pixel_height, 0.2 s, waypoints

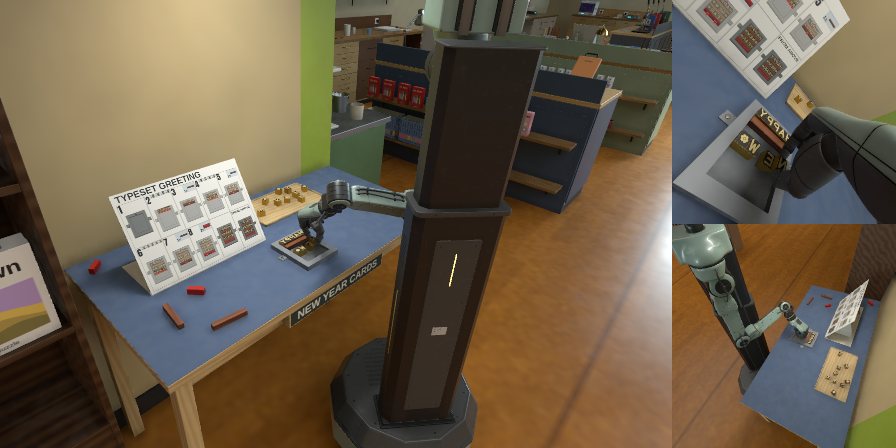R -43 790 1220, 12 98 18, -72 -4 69, 9, tips 20 36 148, 21 75 150, 8 54 75, -13 51 67. Base. Camera 835, 2 51 86, 100 -4 0

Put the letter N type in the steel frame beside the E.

R310238042500500500491t501513497i502488497m500500500r500500500 B500500500
